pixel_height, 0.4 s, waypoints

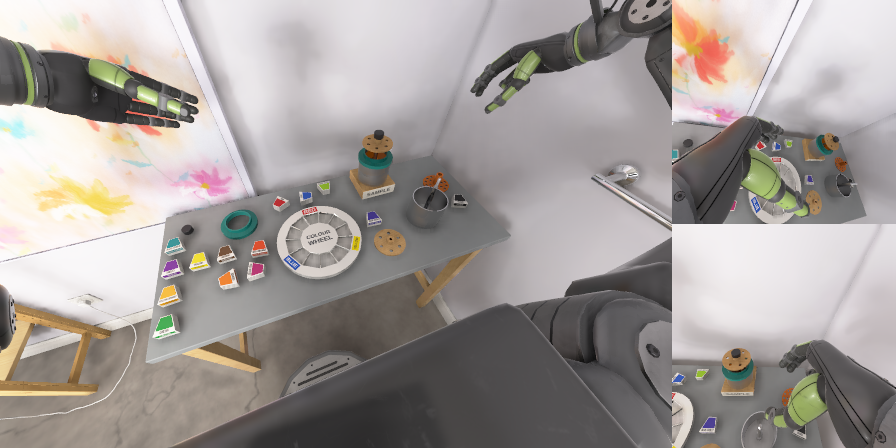R 324 220 514, -46 89 6, 4 -5 100, 61, tips 15 9 124, 24 84 125, 6 85 125, -10 40 66, -22 39 60. L -231 163 353, 85 48 22, 40 -31 -86, 96, tips 15 12 123, 21 -106 124, 4 -106 125, -13 -107 122, -28 -104 102. Base. Camera 608, 0 80 61, 100 0 0

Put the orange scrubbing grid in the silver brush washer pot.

R473123292501533507491t500503500i500499500m500498500r500500501l501500499 L185104444500500500500 B500500500
